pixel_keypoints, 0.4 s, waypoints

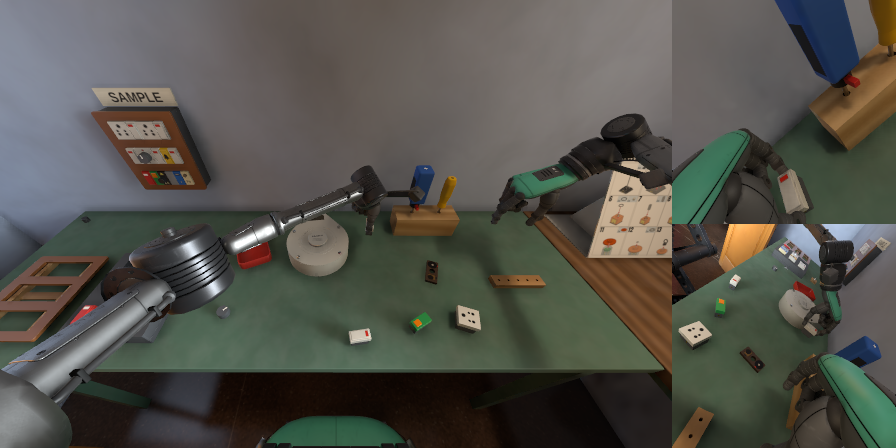R 421 -9 532, 2 73 68, -100 -5 7, 43, tips 15 7 125, 15 87 125, 7 44 74, -10 40 66, -22 39 59. L 97 -6 655, 2 72 69, -12 69 -71, 26, tips 15 -15 124, 16 -69 125, 7 -43 70, -10 -40 62, -21 -40 56. Base. Head 0 38. Camera 536, 0 -72 -70

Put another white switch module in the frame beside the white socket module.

R706427499687494500662492499t500500500i500500500m500500500r500501499l500500500 L495433431496496446497484432t502477495i502523493m500500495r500500496l500499497 B500500500
